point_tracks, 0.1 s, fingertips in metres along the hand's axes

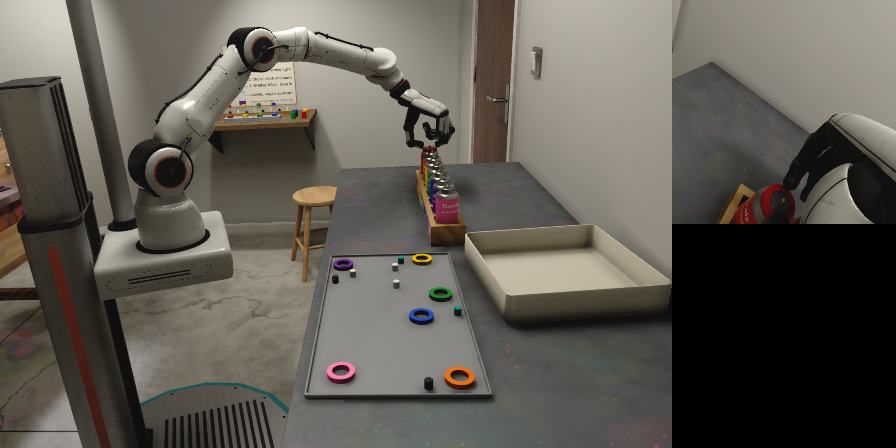R 285 -229 1628, 10 93 36, 99 -7 -10, 16, tips 24 40 154, 24 92 156, 9 62 105, -14 57 94, -31 55 85. Base. Camera 517, -6 -93 -36
0: (427.3, 108.0, 1.585)
1: (422.8, 148.2, 1.629)
2: (434.7, 147.2, 1.626)
3 thumb: (0.024, 0.040, 0.154)
4 index: (0.024, 0.092, 0.156)
5 middle: (0.009, 0.062, 0.105)
6 ring: (-0.014, 0.057, 0.094)
7 little: (-0.031, 0.055, 0.085)
base: (0.000, 0.000, 0.000)

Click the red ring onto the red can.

0: (427.2, 108.4, 1.586)
1: (423.1, 148.4, 1.630)
2: (434.3, 147.6, 1.627)
3 thumb: (0.024, 0.041, 0.154)
4 index: (0.024, 0.090, 0.156)
6 ring: (-0.014, 0.057, 0.093)
7 little: (-0.030, 0.056, 0.084)
